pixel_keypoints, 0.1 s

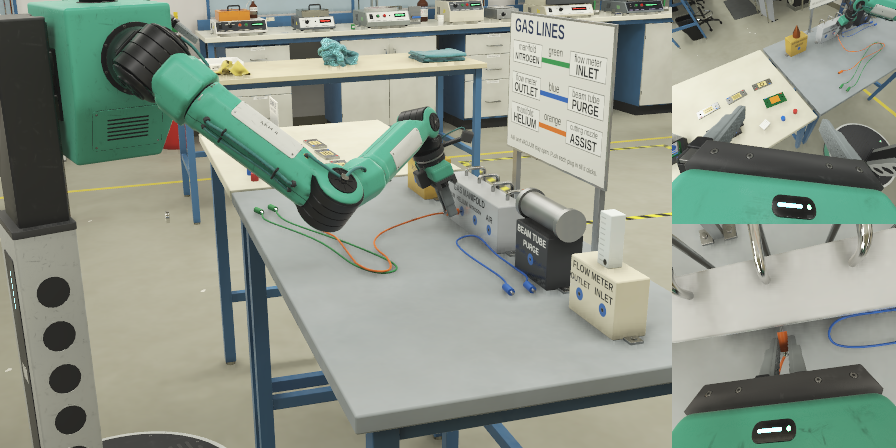R 252 -33 1912, 37 85 37, 26 29 -92, 13. L -420 -490 2368, 80 60 -2, -38 47 -80, 110. Base. Camera 602, -3 -95 -30

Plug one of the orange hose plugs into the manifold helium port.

R599406501615474498619477504 L312194500335244500359222500
